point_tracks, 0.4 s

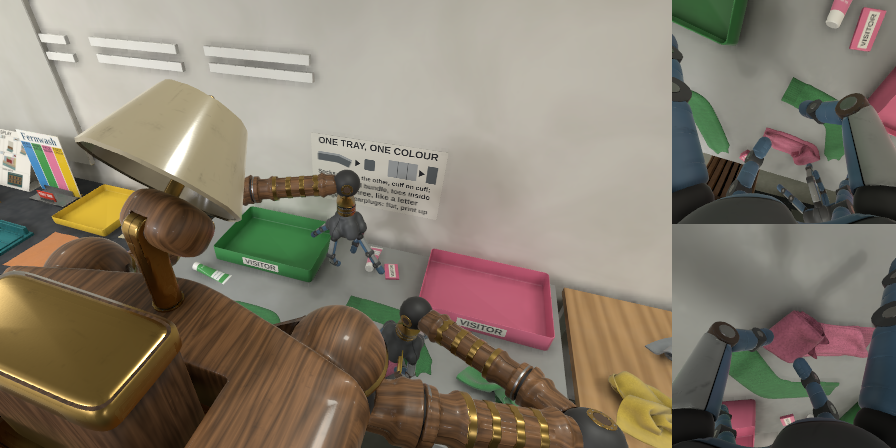R 167 410 1188, -12 67 74, -54 -67 52, 46, tips 0 -33 179, 146 0 158, 0 33 179, -146 0 157. L 33 106 1331, 0 80 59, 65 -45 61, 62, tips 0 41 179, 146 0 158, 0 -41 179, -145 0 158. Base. Camera 1908, -1 -80 -60
0: (399.5, 340.8, 1.099)
1: (396.8, 367.7, 1.171)
2: (383.5, 349.3, 1.205)
3: (0.000, -0.033, 0.179)
4: (0.146, 0.000, 0.158)
5: (0.000, 0.033, 0.179)
6: (-0.146, 0.000, 0.157)
10: (345.0, 226.1, 1.260)
11: (352.1, 248.3, 1.357)
12: (336.8, 260.5, 1.306)
13: (0.000, 0.041, 0.179)
14: (0.146, 0.000, 0.158)
15: (0.000, -0.041, 0.179)
16: (-0.145, 0.000, 0.158)
base: (0.000, 0.000, 0.000)

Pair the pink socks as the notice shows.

0: (397.9, 347.5, 1.111)
1: (394.8, 373.5, 1.183)
2: (383.6, 354.0, 1.219)
6: (-0.146, 0.000, 0.158)
10: (345.0, 226.1, 1.260)
11: (352.1, 248.4, 1.357)
12: (336.8, 260.5, 1.306)
14: (0.146, 0.000, 0.157)
16: (-0.146, 0.000, 0.158)
